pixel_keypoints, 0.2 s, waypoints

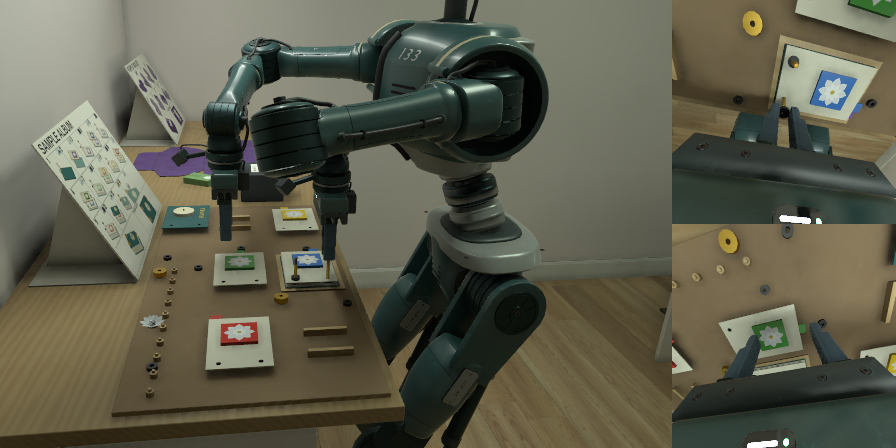R -212 5 1183, -4 93 35, -14 -36 92, 70. L -14 49 1119, -4 93 37, -15 -37 92, 14. Base. Camera 527, 3 -93 -36

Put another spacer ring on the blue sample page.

R389413500390515500391491500 L494447501490535498493544503 B500500500
